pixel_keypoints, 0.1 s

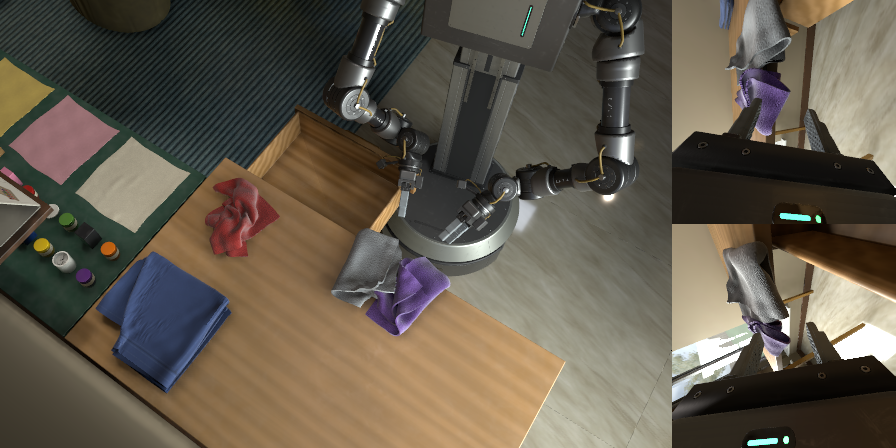R 191 -33 1871, -16 99 3, 11 -1 99, 60. L 315 38 1831, -71 68 21, 41 16 90, 60. Base. Camera 2482, -3 -45 -89

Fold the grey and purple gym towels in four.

R571422500564482498565483502 L640477501612523502604516498 B500500500
